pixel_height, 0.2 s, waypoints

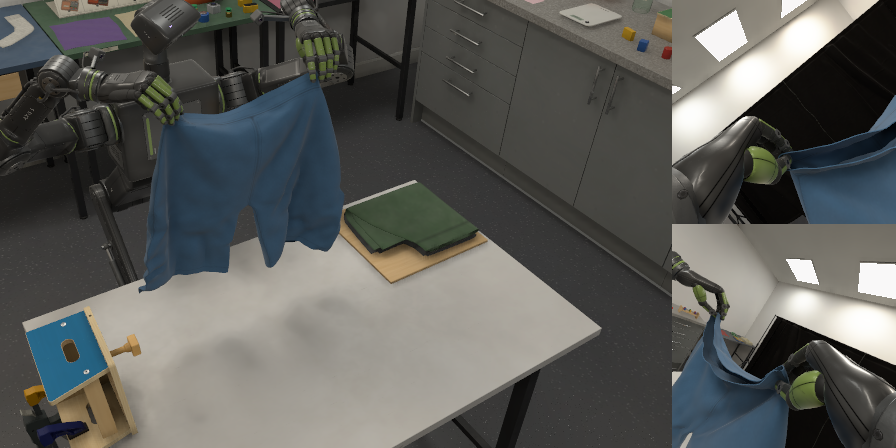R -285 728 1259, 70 71 -4, 69 -70 -18, 0, tips 17 45 122, 21 60 126, 4 56 125, -12 52 122, -27 54 109. L -11 721 1430, 20 75 -63, -21 66 72, 0, tips 16 -48 121, 23 -59 126, 4 -54 124, -12 -51 122, -27 -53 109. Base. Camera 1315, 3 62 79, 100 -5 0

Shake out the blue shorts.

R170108600500498502500t502523488i499482493m500494497r500500500l500500500 L314077592500501500500t502480489i497519492m500504497r500500500l500499500 B500500500
